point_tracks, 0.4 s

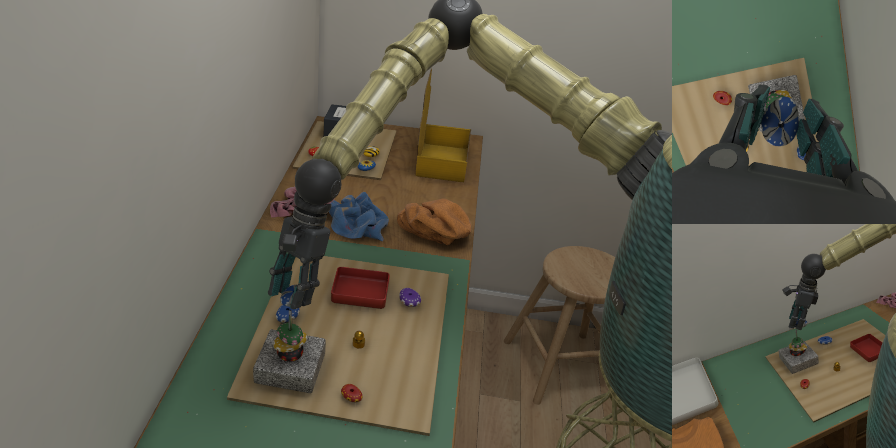R -89 133 1425, -24 92 31, -76 -38 53, 47. Camera 1112, 3 -83 -55
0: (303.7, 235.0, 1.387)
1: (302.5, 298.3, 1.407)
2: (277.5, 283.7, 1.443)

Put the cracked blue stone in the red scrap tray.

0: (332.5, 211.1, 1.441)
1: (323.4, 270.5, 1.465)
2: (308.0, 256.4, 1.504)
